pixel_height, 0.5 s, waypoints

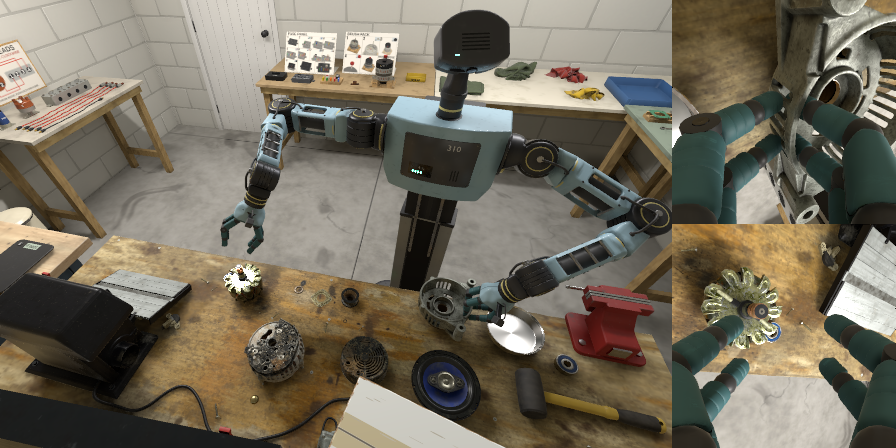R -301 684 639, -45 83 -32, -88 -48 -3, 56, tips 19 -36 131, 19 36 131, -19 36 131, -19 -36 131. L 358 812 486, -38 90 19, -82 -43 37, 0, tips 18 8 131, 19 -8 130, -19 -8 130, -19 8 131. Base. Camera 885, -2 69 72, 100 3 0

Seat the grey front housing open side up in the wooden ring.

R238242201500500500499t500500500i500500500m500500500r500499500 L469310068500500501500t501488494i499514494m499516493r499478487 B500500500
